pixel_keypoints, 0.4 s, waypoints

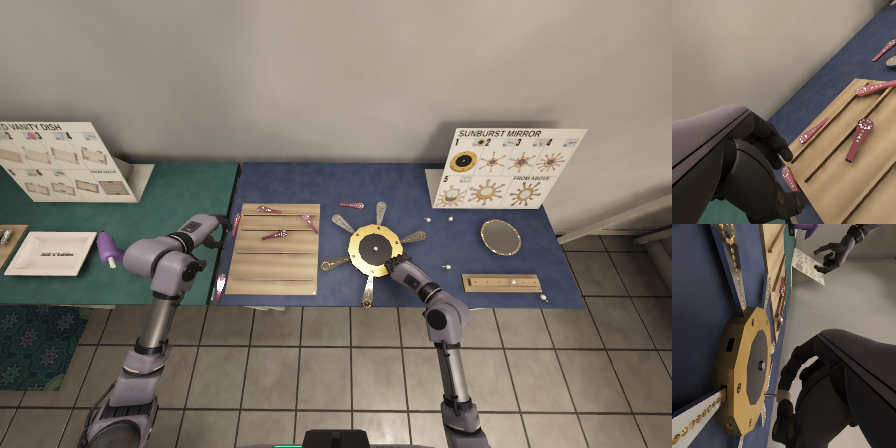R 207 114 740, 8 -52 85, -96 -27 -7, 1, tips 14 35 108, 22 56 109, 5 45 63, -12 43 56, -28 40 51. L -351 36 698, 3 28 96, -26 93 -26, 34, tips 15 -22 125, 23 -72 125, 5 -71 125, -11 -40 66, -27 -38 59. Base. Head 0 66. Camera 786, 0 -41 -91

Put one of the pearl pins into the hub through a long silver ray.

R569594506561551499558550499t505514494i499486491m500500501r500500500l500500500 L364500500383530498392501502t500501500i500500500m500500500r500500500l500500499 B500500500
